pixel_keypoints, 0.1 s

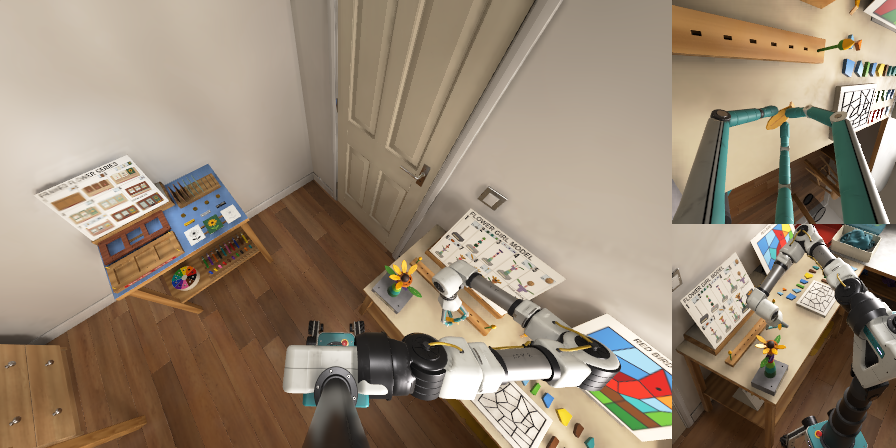R 514 421 985, 38 73 57, 9 58 -81, 15, tips 0 -17 199, 8 4 197, -13 9 199. Base. Camera 1156, -1 -49 -87

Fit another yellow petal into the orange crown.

R613613457613632459617637472t500507499i500500500m506491497 B500500500
